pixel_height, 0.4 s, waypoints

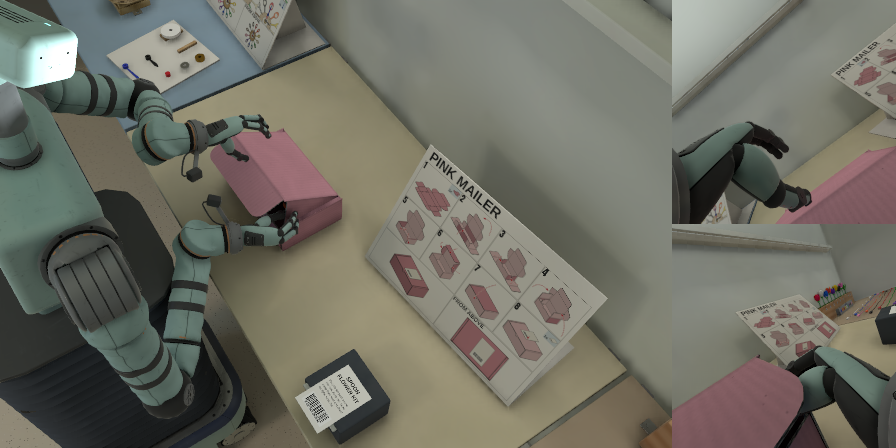R -91 1105 759, 57 28 77, 82 -10 -57, 2, tips 14 30 105, 19 46 106, 5 44 105. L -160 997 858, 53 83 17, -67 53 -52, 52, tips 13 -7 105, 17 -71 106, 4 -72 106. Base. Camera 1207, 0 83 56, 100 0 0

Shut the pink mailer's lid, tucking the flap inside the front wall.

R282222107500500500525t499489499i499513499m499514500 L254147211501501500500t500500500i500500500m500500500 B501500500
